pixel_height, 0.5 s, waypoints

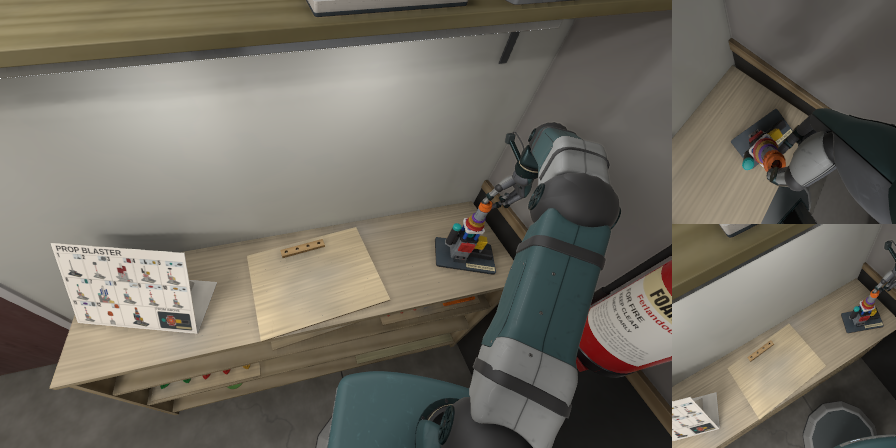R 462 642 595, -60 80 -2, 80 60 2, 14, tips 13 26 124, 15 66 125, 6 43 69. Base. Head 11 51. Camera 927, 0 78 63, 100 0 0

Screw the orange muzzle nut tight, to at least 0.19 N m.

R488204283500615500486t504507499i501494498m500500500 B500500500
